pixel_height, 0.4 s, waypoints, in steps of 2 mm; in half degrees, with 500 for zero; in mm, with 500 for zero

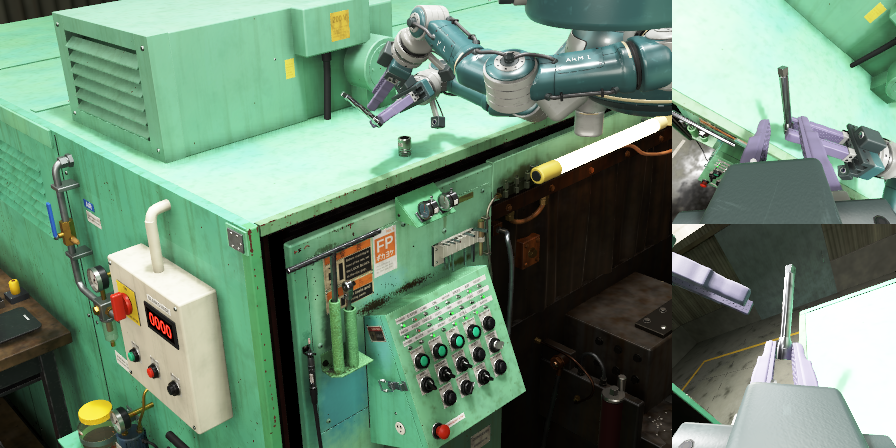R 58 520 1646, -63 17 -76, -62 48 62, 17. L 50 459 1598, -41 72 57, 30 -48 82, 30. Camera 2190, -3 41 91, 100 6 0

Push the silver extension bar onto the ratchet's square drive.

R380118836499496503483 L373097865500500501500
